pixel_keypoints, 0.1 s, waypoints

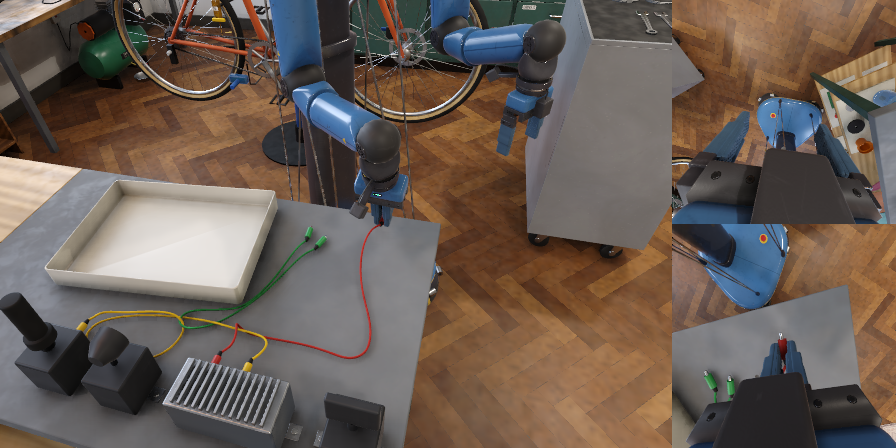R 99 -14 976, 12 57 81, 94 21 -28, 11. L 410 -189 1045, 4 73 68, -79 44 -43, 94. Base. Camera 1573, -4 -73 -68

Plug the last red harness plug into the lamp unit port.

R535426483534483481542487482 L693300500 B500500500
